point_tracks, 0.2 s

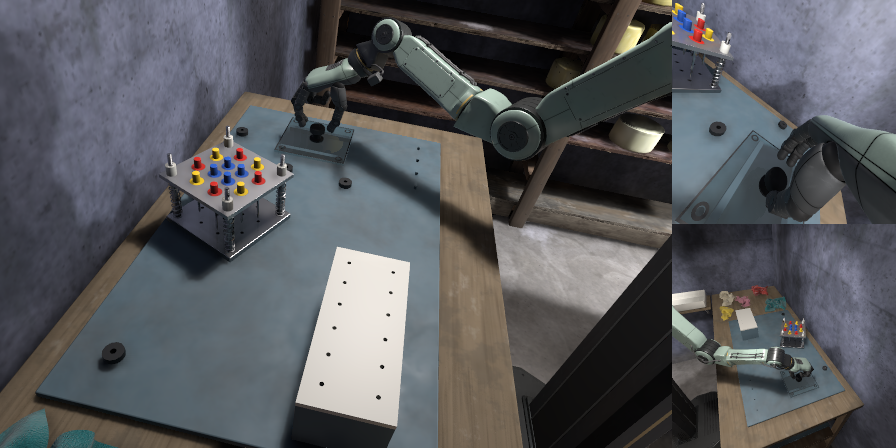R -46 -249 1093, -19 73 66, -97 -26 2, 50, tips 19 22 149, 31 91 150, 8 91 150, -13 48 80. Base. Camera 1493, 12 -75 -66
0: (324.8, 74.3, 1.014)
1: (330.2, 124.7, 1.092)
2: (302.6, 117.3, 1.094)
3: (0.019, 0.022, 0.149)
4: (0.031, 0.091, 0.150)
5: (0.008, 0.091, 0.150)
6: (-0.013, 0.048, 0.080)
base: (0.000, 0.000, 0.000)

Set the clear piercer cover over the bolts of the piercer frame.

0: (324.4, 79.4, 1.022)
1: (329.8, 128.9, 1.100)
2: (302.3, 121.6, 1.101)
4: (0.030, 0.090, 0.150)
